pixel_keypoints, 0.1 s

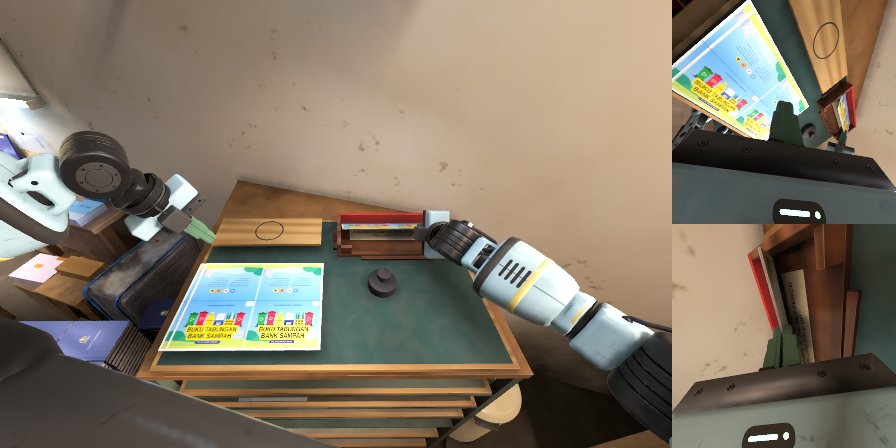R 237 12 718, 0 -12 99, 0 99 12, 1. L -255 23 516, 30 49 82, 65 -74 20, 0. Base. Head 15 41. Camera 1422, 0 -75 -66

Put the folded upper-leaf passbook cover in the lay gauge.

R601524504584504502584512501 L319466500 B500500500
